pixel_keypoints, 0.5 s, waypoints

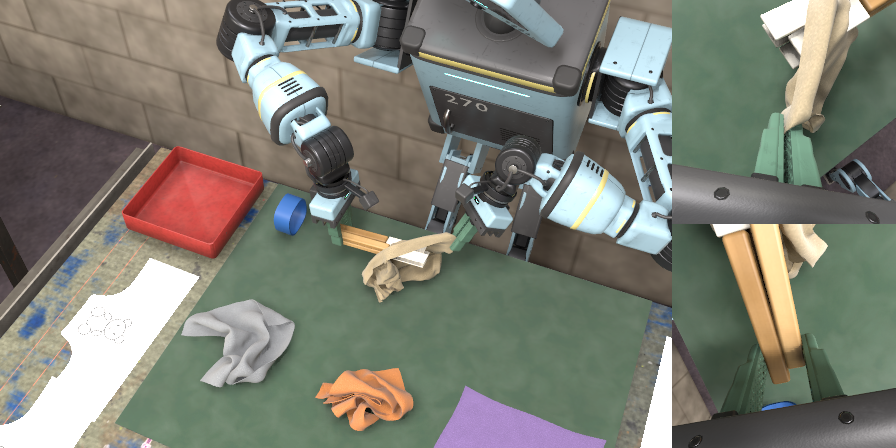R 11 14 1585, 13 67 73, -44 70 -57, 31. L 225 34 1550, -44 70 57, -32 -71 63, 3. Base. Camera 2158, -3 -66 -75

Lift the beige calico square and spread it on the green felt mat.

R496444500507504494502515505 L663464492625524494631542491 B500500500
